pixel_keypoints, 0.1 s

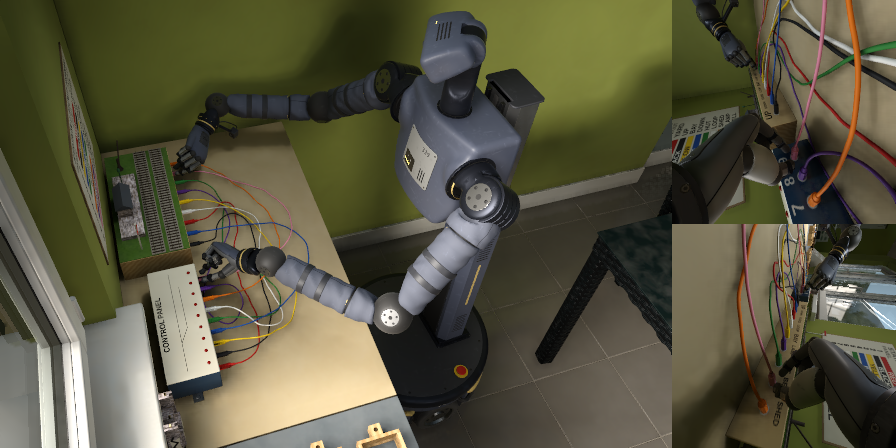R -463 -162 1901, -79 57 21, 32 69 -65, 4, tips 15 34 124, 16 61 125, 6 45 63, -10 43 56, -22 42 51. L -335 129 1660, -80 56 23, 32 72 -62, 5, tips 14 -34 124, 16 -61 127, 7 -45 63, -11 -43 56, -22 -42 51. Base. Camera 1413, 5 -65 -76

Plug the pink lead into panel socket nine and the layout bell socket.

R375367486344399489345409486t500495501i500502501m500499504r500499503l500499503 L409525479375573479372559482t500504500i500497499m500501503r500501503l500501503 B500500500
